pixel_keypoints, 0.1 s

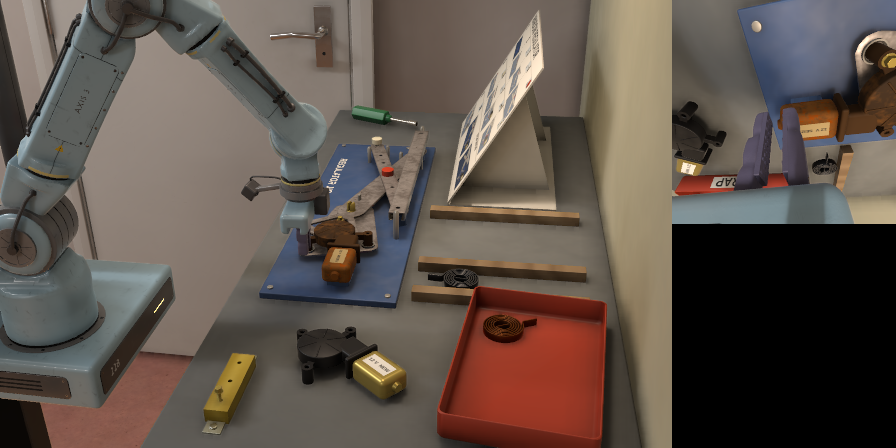R -52 30 1361, 4 89 45, 14 -45 88, 12. Base. Camera 727, -4 -89 -46

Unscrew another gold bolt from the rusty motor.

R476407536479510534480497534
